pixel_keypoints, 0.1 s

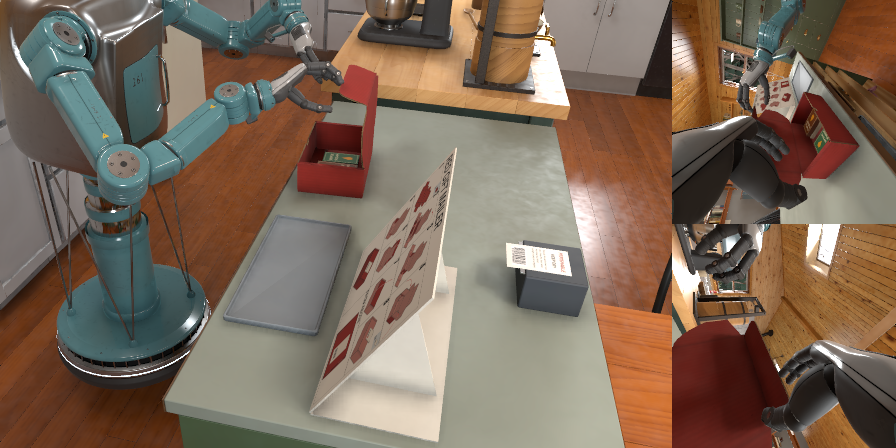R -10 -286 1336, 91 35 21, 34 -94 6, 49, tips 16 17 124, 21 81 126, 4 80 125. L -41 -389 1581, 52 77 36, -5 -39 92, 49, tips 15 -14 125, 21 -79 125, 4 -79 125. Base. Camera 739, 4 -83 -56

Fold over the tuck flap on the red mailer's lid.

R440289484488340480496295494t500498500i500498500m500500500 L462223508493274502489281497t500500499i500500500m500500500 B500500500
